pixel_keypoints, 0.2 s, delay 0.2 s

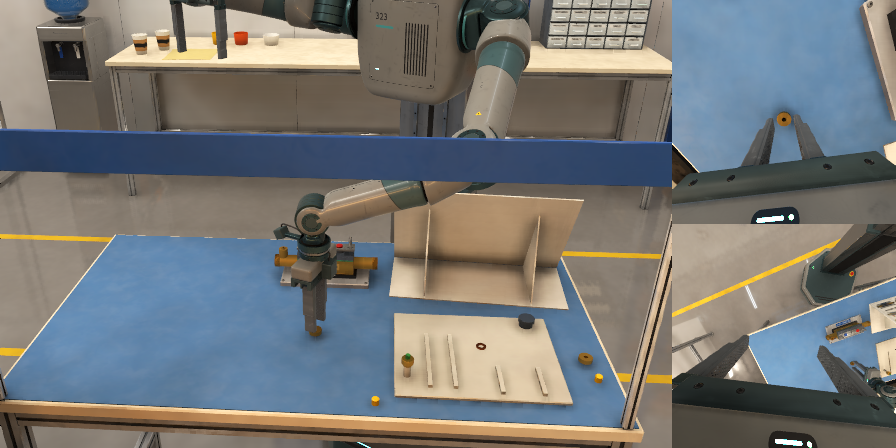R -339 -439 1689, 0 89 45, 83 25 -49, 128. L -45 211 1467, 0 89 45, 41 -41 81, 37. Base. Camera 889, 0 -89 -45

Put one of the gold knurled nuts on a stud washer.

R361166500 L478584506 B500500500
